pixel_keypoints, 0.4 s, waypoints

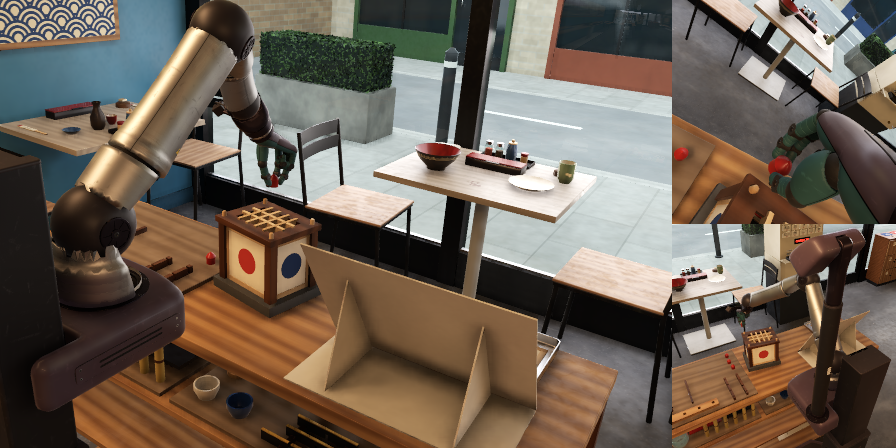R -149 -105 1521, -4 92 39, 61 -29 74, 15, tips 15 32 124, 24 62 125, 6 62 125, -10 42 58, -22 41 52. Base. Camera 1580, 5 -92 -39

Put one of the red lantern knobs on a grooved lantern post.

R467378440463457445469454438t500502500i499497499m500497499r499500499l501499501 B500500500
